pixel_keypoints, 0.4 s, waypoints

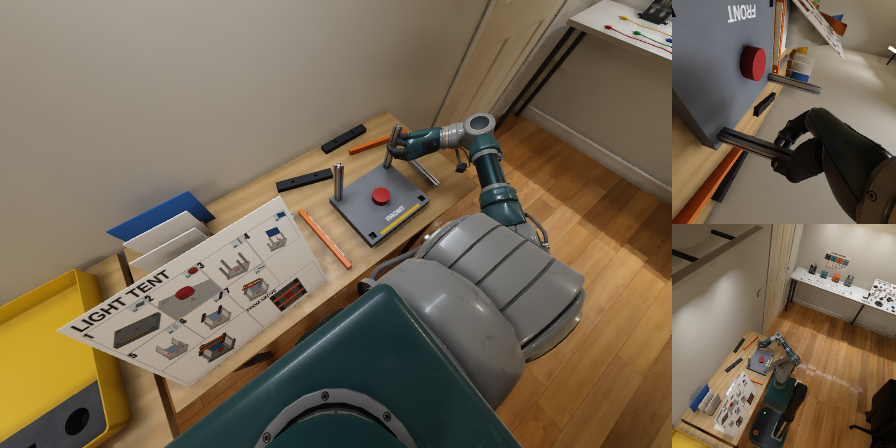R 183 -245 705, -56 -40 72, -77 57 -29, 15, tips 16 27 124, 24 57 125, 7 57 126, -10 43 56, -22 42 51. Base. Head -35 63. Camera 662, 0 -44 -90

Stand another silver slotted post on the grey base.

R587398521557386515554390521t502518495i498492497m499492497r500500500l500500500 B500500500
